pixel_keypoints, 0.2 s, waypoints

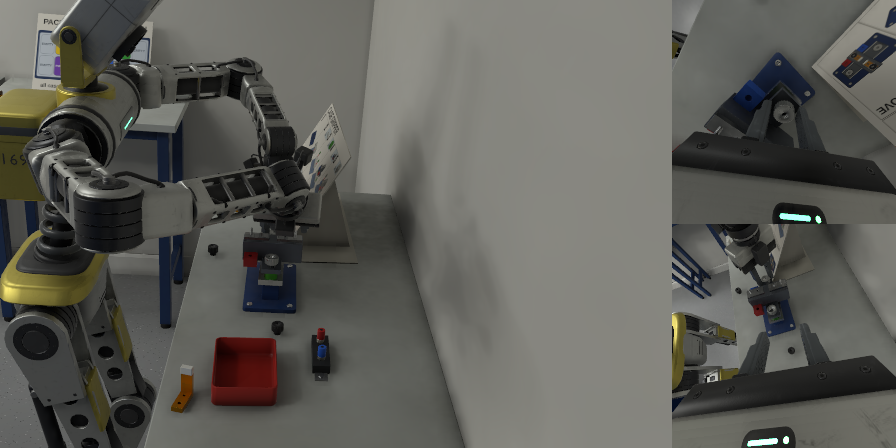R -84 1 1347, -3 29 96, 100 9 0, 44. L -134 18 1639, -9 90 42, 82 -17 54, 35. Base. Camera 821, 8 -90 -42

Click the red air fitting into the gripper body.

R451489506441517507473523504 L442419494448494493429499495 B500500500
